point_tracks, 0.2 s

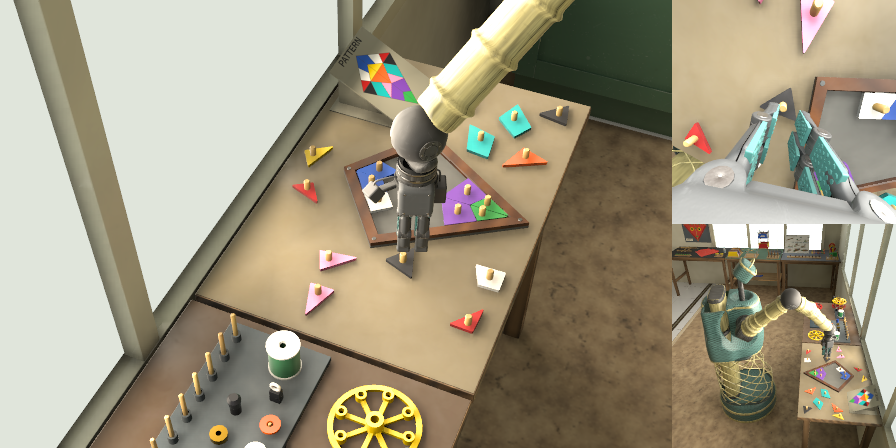R 129 19 1619, 1 67 74, 2 -74 67, 24. Base. Camera 1281, -2 -67 -74
0: (414.6, 184.2, 1.530)
1: (411.6, 243.9, 1.605)
2: (410.8, 224.4, 1.634)
base: (0.000, 0.000, 0.000)

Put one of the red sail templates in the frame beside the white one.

0: (431.4, 206.7, 1.497)
1: (427.5, 266.7, 1.571)
2: (427.7, 246.4, 1.601)
